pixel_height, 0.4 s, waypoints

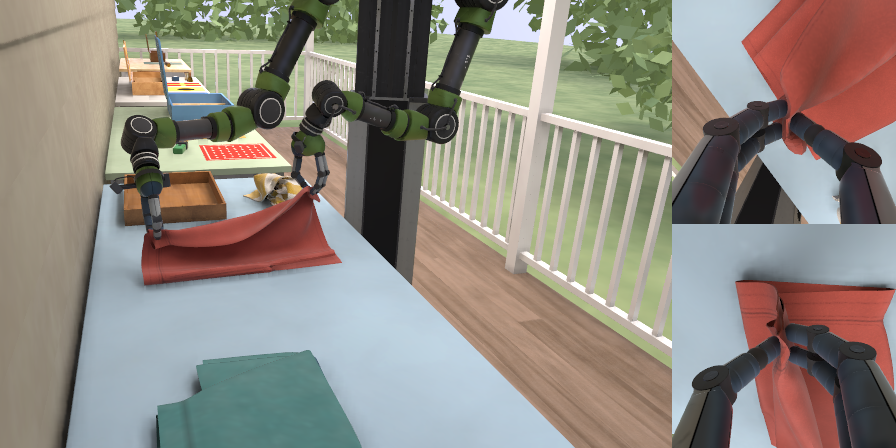R -399 496 1281, 13 98 -16, -41 20 89, 1, tips 0 -9 145, 12 9 146, -12 9 147. L -45 434 1478, 13 98 -16, -93 18 33, 0, tips 0 12 145, 12 -4 147, -12 -6 147. Base. Camera 598, 1 34 94, 100 -4 0

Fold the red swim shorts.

R155232098497500500499t500534477i500473485m500471484 L310189157499502499499t500466478i500529482m500526484
